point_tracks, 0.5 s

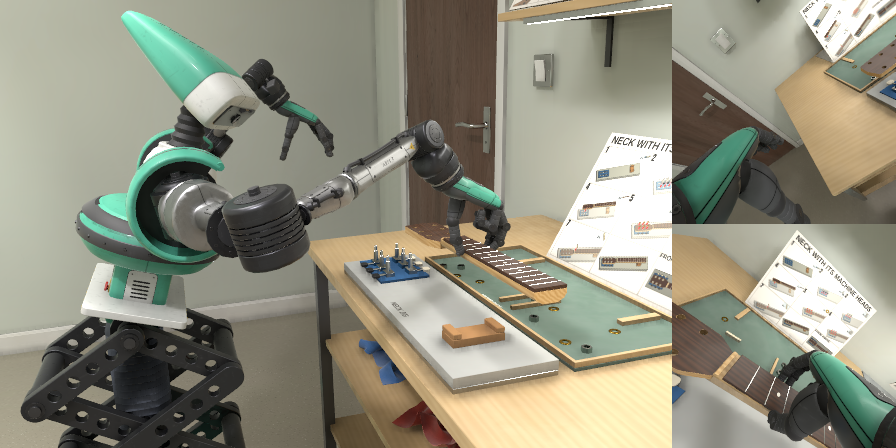R 244 39 1090, 7 97 24, 97 -12 23, 40, tips 16 19 124, 24 74 126, 7 74 125, -10 42 56, -22 41 51. L -73 -173 1542, 4 97 25, -96 11 -24, 96, tips 15 12 123, 21 -106 124, 4 -106 125, -13 -107 122, -28 -104 102. Base. Camera 432, -5 -97 -25
0: (473.7, 177.3, 1.061)
1: (458.7, 247.3, 1.083)
2: (490.1, 242.8, 1.097)
3: (0.016, 0.019, 0.124)
4: (0.024, 0.074, 0.126)
5: (0.007, 0.074, 0.125)
6: (-0.010, 0.042, 0.056)
7: (-0.022, 0.041, 0.051)
10: (302.8, 103.6, 1.512)
11: (282.5, 154.8, 1.528)
12: (328.3, 151.1, 1.556)
13: (0.015, 0.012, 0.123)
14: (0.021, -0.106, 0.124)
15: (0.004, -0.106, 0.125)
16: (-0.013, -0.107, 0.122)
17: (-0.028, -0.104, 0.102)
base: (0.000, 0.000, 0.000)

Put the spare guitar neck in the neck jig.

0: (427.9, 183.7, 1.043)
1: (416.8, 254.1, 1.067)
2: (441.4, 250.8, 1.078)
3: (0.017, 0.043, 0.118)
4: (0.022, 0.061, 0.123)
5: (0.005, 0.063, 0.121)
6: (-0.010, 0.042, 0.057)
7: (-0.021, 0.041, 0.052)
10: (302.6, 103.5, 1.512)
11: (282.3, 154.7, 1.528)
12: (328.2, 150.9, 1.556)
